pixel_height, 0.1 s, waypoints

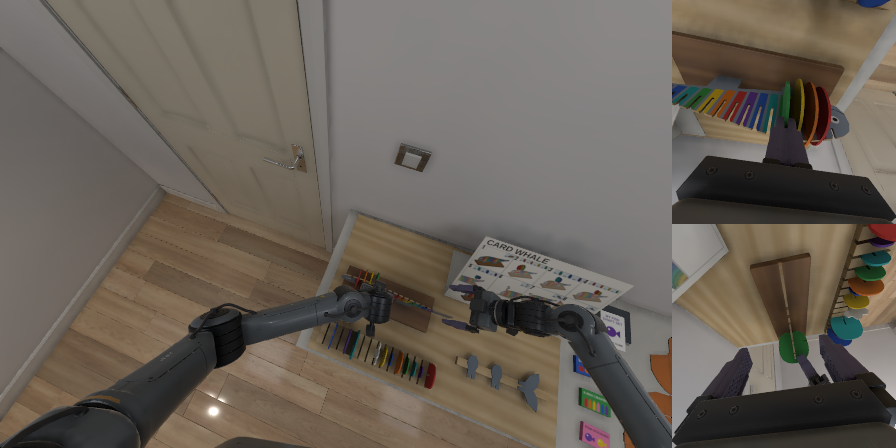R 344 817 86, -57 79 23, -36 0 -93, 94. L 124 874 138, 11 94 33, -93 -2 37, 3. Base. Camera 1040, 0 92 39, 100 0 0

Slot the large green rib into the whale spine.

R451304223499500499500 L373290152499499499497 B500500500
